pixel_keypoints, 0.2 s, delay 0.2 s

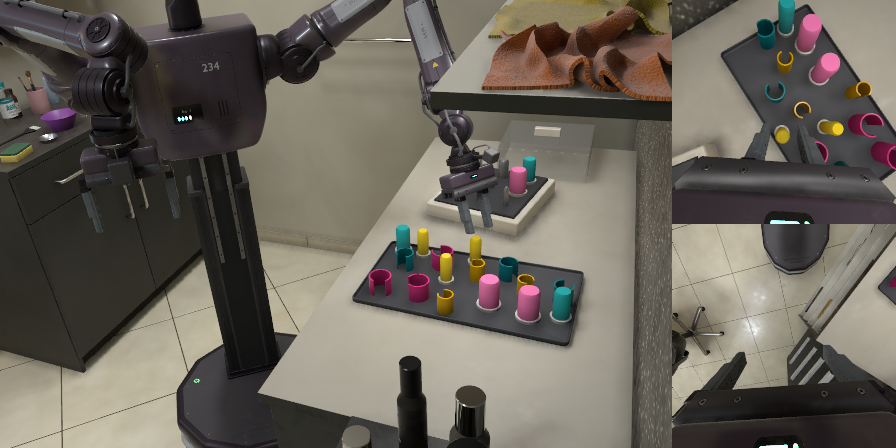R -320 -12 998, 9 87 49, 97 -19 17, 110. L 303 2 1314, 26 95 15, -89 29 -36, 38. Base. Camera 780, -9 -87 -49

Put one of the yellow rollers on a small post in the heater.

R282384501261498501342475501 L627421502630508502651496502 B500500500
